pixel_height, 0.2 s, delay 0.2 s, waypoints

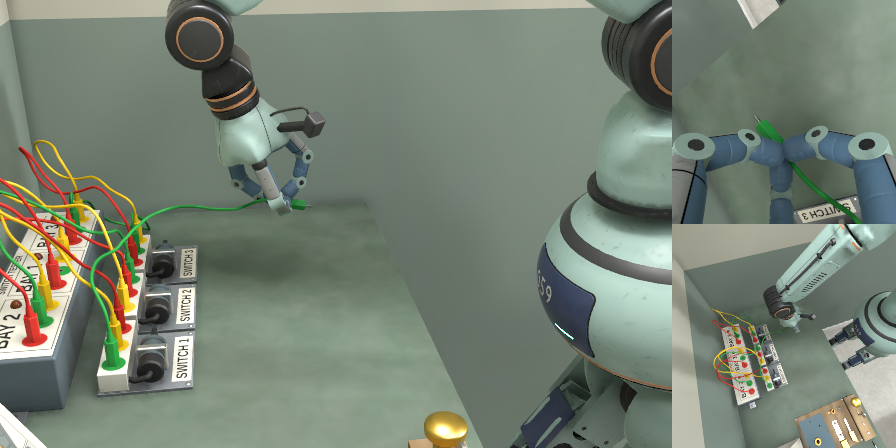R -64 382 884, 33 92 21, -74 39 -55, 2, tips 0 -9 129, 8 3 132, -9 2 132. Base. Camera 483, 0 42 91, 100 0 0

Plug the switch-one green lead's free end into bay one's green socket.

R250141189482492518498t500501499i489496493m511496492 B500500499
